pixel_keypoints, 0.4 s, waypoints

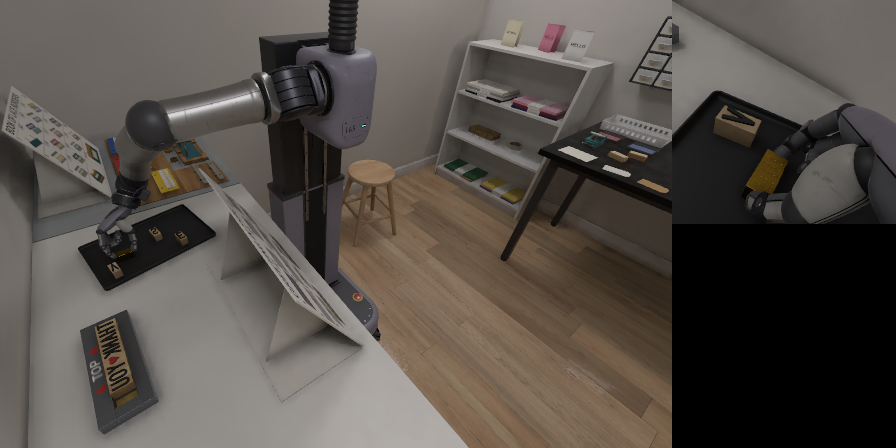R -547 70 816, 25 93 28, -79 36 -50, 19, tips 13 17 104, 13 60 105, 5 37 57, -8 34 52. Base. Camera 1416, 4 -78 -63

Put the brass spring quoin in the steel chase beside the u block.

R258459453287525452275531460t501512498i501488497m500500497r500500498 B500500500
